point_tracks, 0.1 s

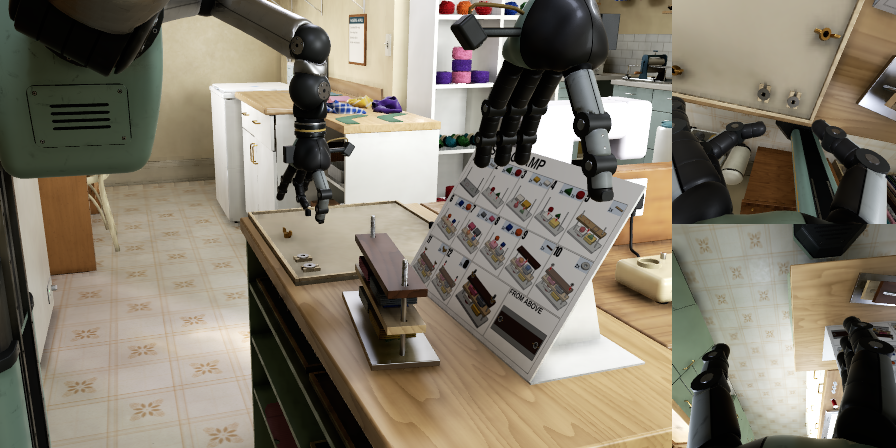R 191 -54 599, 0 96 28, -30 -27 91, 126, tips 0 -75 145, 23 74 147, 0 74 147, -23 74 147. L -49 -24 1279, 0 96 28, 45 25 -86, 51, tips 0 41 140, 23 -103 129, 0 -27 131, -23 -102 129. Base. Camera 461, 0 -96 -28
0: (557.8, 25.9, 0.564)
1: (598.3, 180.2, 0.532)
2: (502.2, 149.7, 0.665)
3: (0.000, -0.075, 0.145)
4: (0.023, 0.074, 0.147)
5: (0.000, 0.074, 0.147)
6: (-0.023, 0.074, 0.147)
10: (309.4, 149.4, 1.245)
11: (317.6, 214.8, 1.248)
12: (302.6, 206.3, 1.309)
13: (0.000, 0.041, 0.140)
14: (0.023, -0.103, 0.129)
15: (0.000, -0.027, 0.131)
16: (-0.023, -0.102, 0.129)
base: (0.000, 0.000, 0.000)

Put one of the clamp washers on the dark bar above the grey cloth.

0: (557.7, 26.2, 0.565)
1: (598.1, 180.5, 0.532)
2: (502.1, 150.0, 0.665)
10: (302.3, 165.5, 1.284)
11: (307.5, 228.3, 1.291)
12: (299.5, 220.5, 1.344)
13: (0.000, 0.032, 0.129)
14: (0.023, -0.102, 0.129)
15: (0.000, -0.023, 0.131)
16: (-0.023, -0.102, 0.130)
